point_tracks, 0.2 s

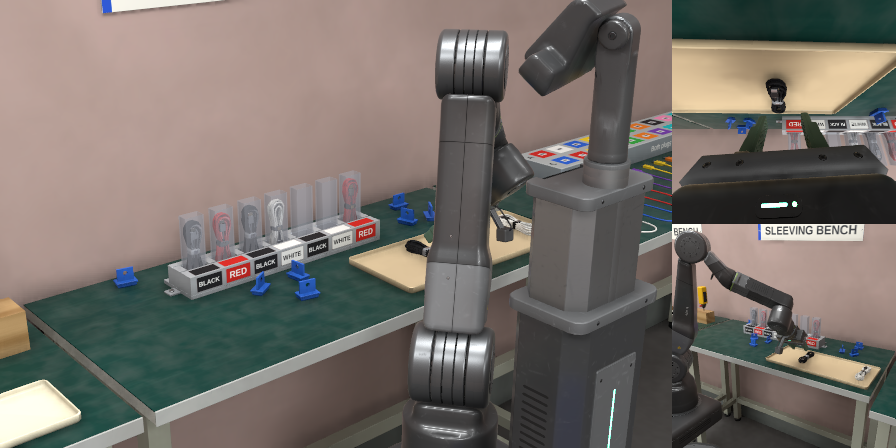R 204 14 1853, -44 47 76, -73 30 -61, 48. Base. Camera 739, -1 -94 -35
0: (473.6, 200.0, 1.761)
1: (451.1, 224.9, 1.873)
2: (428.0, 235.6, 1.832)
base: (0.000, 0.000, 0.000)

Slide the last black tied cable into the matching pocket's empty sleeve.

0: (479.1, 205.0, 1.767)
1: (457.2, 230.5, 1.879)
2: (432.8, 238.9, 1.840)
